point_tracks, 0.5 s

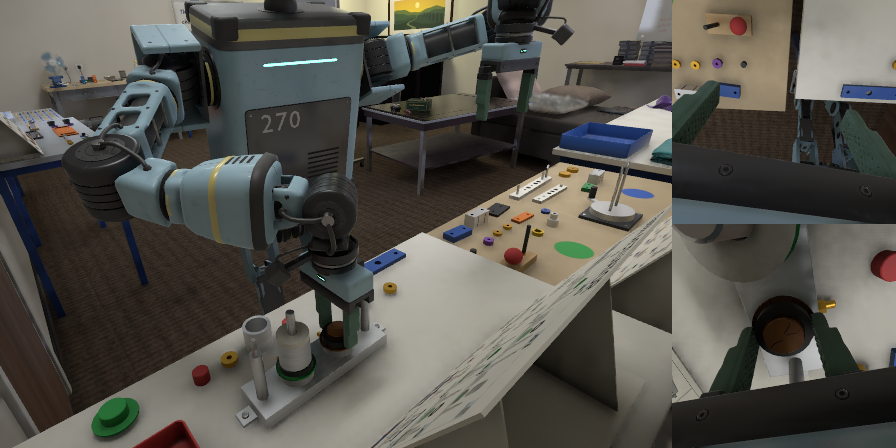R 3 162 590, 4 89 45, -65 -32 69, 49. L 331 -227 759, 4 89 45, -86 26 -44, 110. Base. Camera 462, -4 -89 -45
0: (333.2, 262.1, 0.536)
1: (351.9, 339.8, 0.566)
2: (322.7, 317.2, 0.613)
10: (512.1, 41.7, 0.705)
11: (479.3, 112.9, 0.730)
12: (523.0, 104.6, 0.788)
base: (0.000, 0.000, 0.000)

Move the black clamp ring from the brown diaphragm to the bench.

0: (324.2, 234.7, 0.547)
1: (340.9, 310.7, 0.581)
2: (317.0, 293.6, 0.621)
10: (512.2, 41.7, 0.705)
11: (479.4, 112.8, 0.730)
12: (523.1, 104.6, 0.787)
